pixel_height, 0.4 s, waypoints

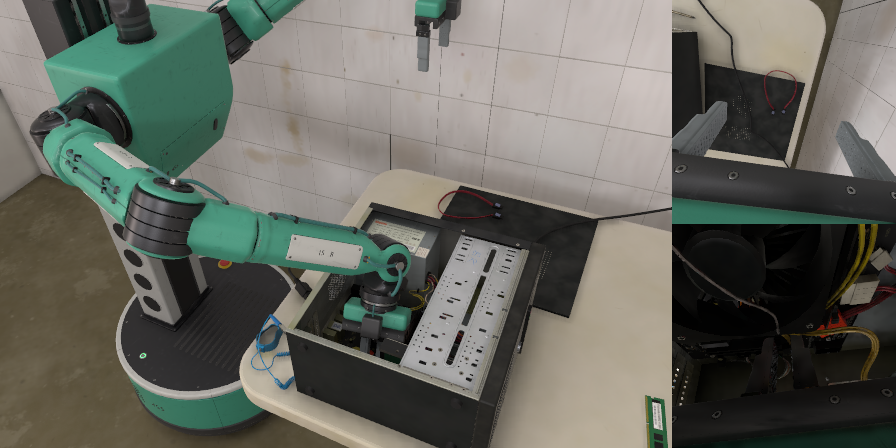R 4 881 608, -16 87 -48, 95 0 -32, 14. L 165 529 1119, 0 100 0, 46 0 89, 110. Camera 915, -4 66 75, 100 7 0

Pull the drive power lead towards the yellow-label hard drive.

R370372024500500500500 L433051386
